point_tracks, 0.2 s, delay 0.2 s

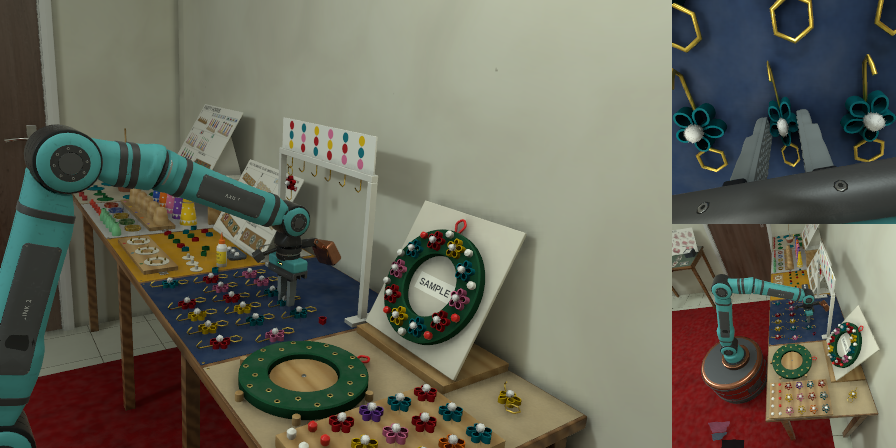R -133 201 1461, -6 96 26, -66 -24 71, 26. Base. Camera 601, 6 -96 -26
0: (287.1, 255.7, 1.429)
1: (290.6, 301.1, 1.444)
2: (280.3, 295.4, 1.477)
base: (0.000, 0.000, 0.000)

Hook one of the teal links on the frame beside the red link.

0: (282.5, 245.0, 1.409)
1: (290.2, 288.7, 1.440)
2: (280.7, 283.3, 1.469)
